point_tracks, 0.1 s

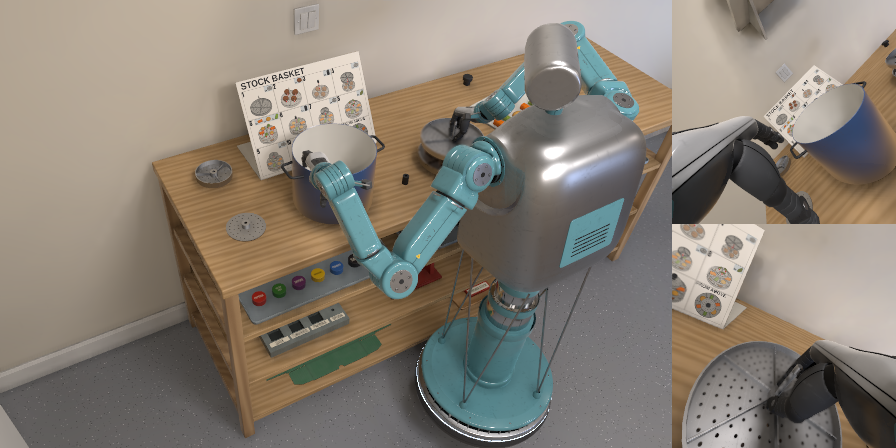R 371 -276 1992, -28 71 65, -25 -71 66, 8, tips 16 31 125, 15 62 126, 6 45 62. L -49 -103 1573, -15 44 89, 30 87 -38, 96, tips 15 12 123, 21 -106 124, 4 -106 125. Base. Camera 2128, 3 -71 -70
0: (468.4, 103.9, 1.914)
1: (454.2, 138.2, 1.983)
2: (450.9, 132.8, 2.002)
3: (0.016, 0.031, 0.125)
4: (0.015, 0.062, 0.126)
5: (0.006, 0.045, 0.062)
10: (321.3, 156.0, 1.467)
11: (322.1, 201.6, 1.551)
12: (308.5, 162.0, 1.595)
13: (0.015, 0.012, 0.123)
14: (0.021, -0.106, 0.124)
15: (0.004, -0.106, 0.125)
base: (0.000, 0.000, 0.000)

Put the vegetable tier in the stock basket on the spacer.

0: (467.8, 108.2, 1.925)
1: (453.2, 141.4, 1.996)
2: (450.9, 137.5, 2.009)
3: (0.017, 0.039, 0.123)
4: (0.016, 0.053, 0.122)
5: (0.006, 0.046, 0.062)
10: (321.4, 156.1, 1.467)
11: (322.2, 201.7, 1.551)
12: (308.6, 162.2, 1.595)
